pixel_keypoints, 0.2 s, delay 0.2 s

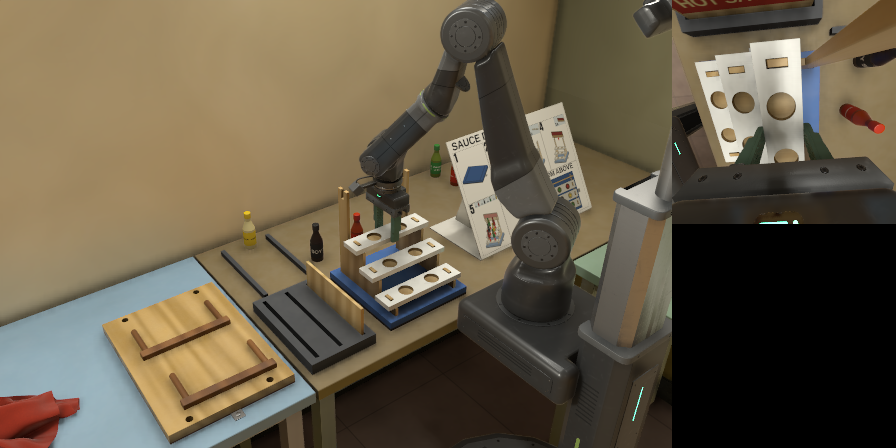R 124 18 1638, 3 85 53, -57 -42 71, 52. Base. Camera 1844, -3 -85 -53

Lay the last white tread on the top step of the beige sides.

R550445500561522496539498504 B500500500
